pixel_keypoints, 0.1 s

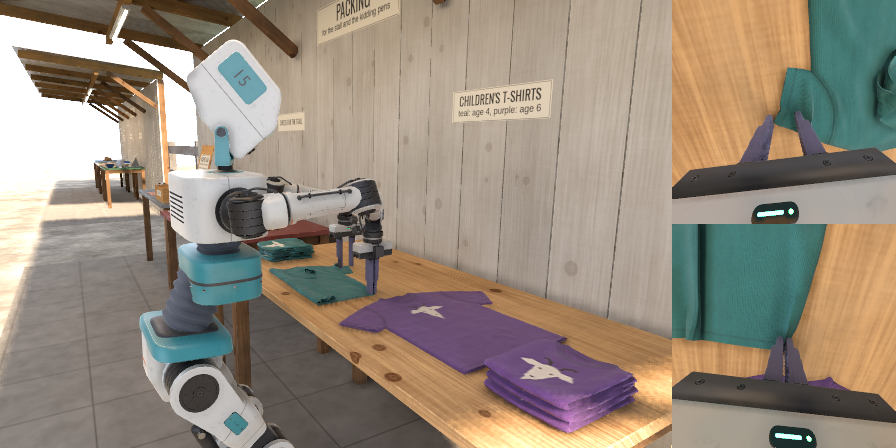R 121 222 1553, 0 98 18, 86 -9 50, 4. L 40 162 1870, 0 98 17, -87 9 -49, 40. Base. Camera 506, 0 -98 -18

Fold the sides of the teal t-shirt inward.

R535547500533598502536597499 L509513499502557500515554500 B500500500
